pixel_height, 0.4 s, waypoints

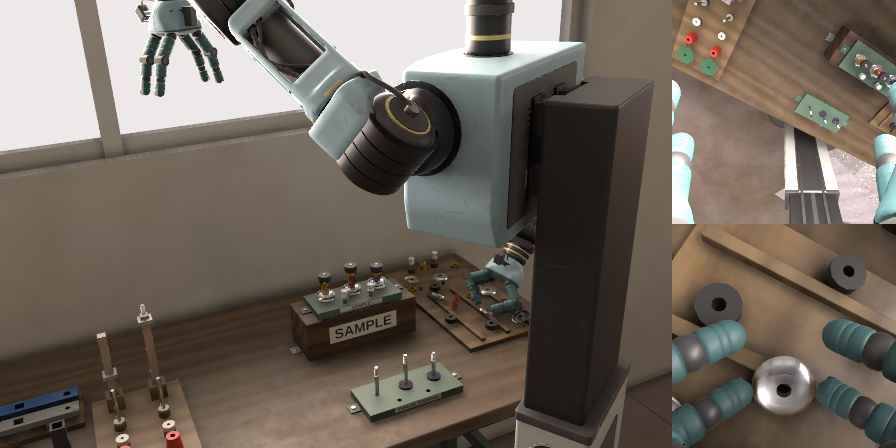R 295 744 1274, -56 73 -39, -73 -20 66, 35, tips 19 -26 110, 19 26 111, -19 26 110, -19 -26 110. L -273 171 1114, 0 100 0, 60 0 80, 112, tips 19 66 131, 19 -66 131, -19 -66 131, -19 66 131. Base. Camera 777, -2 37 93, 100 5 0

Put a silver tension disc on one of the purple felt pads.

R482311031500497500480t500510499i500491499m500497499r500503499 L182080606 B500500500
